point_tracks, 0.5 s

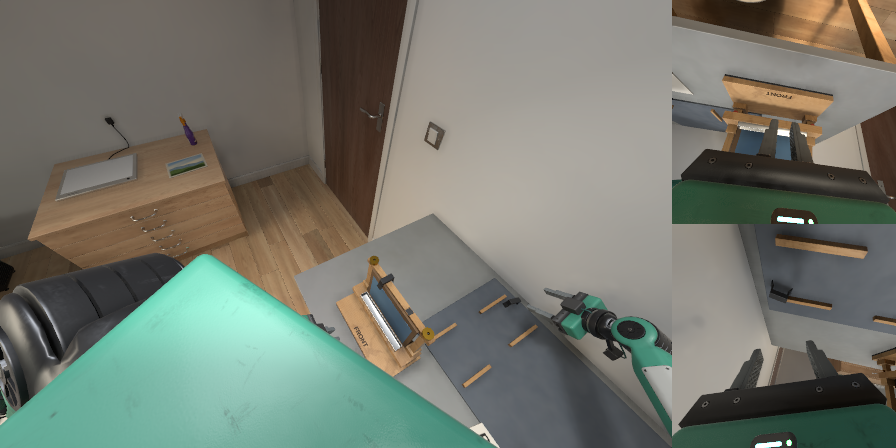R 607 226 717, -19 -8 98, -76 65 -9, 64. L -10 312 679, 58 25 77, -47 -67 57, 18. Base. Head 32 50. Camera 865, 0 -64 -77
0: (589.7, 318.6, 0.600)
1: (550.0, 290.1, 0.721)
2: (530.7, 309.3, 0.713)
10: (302.0, 339.6, 0.586)
11: (328.4, 328.3, 0.689)
12: (334.6, 340.9, 0.668)
base: (0.000, 0.000, 0.000)
head: (0.561, 0.872)

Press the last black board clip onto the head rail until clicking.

0: (577.0, 322.0, 0.651)
1: (544.3, 299.2, 0.775)
2: (522.5, 309.0, 0.763)
10: (301.9, 339.7, 0.586)
11: (328.4, 328.3, 0.690)
12: (334.6, 340.9, 0.668)
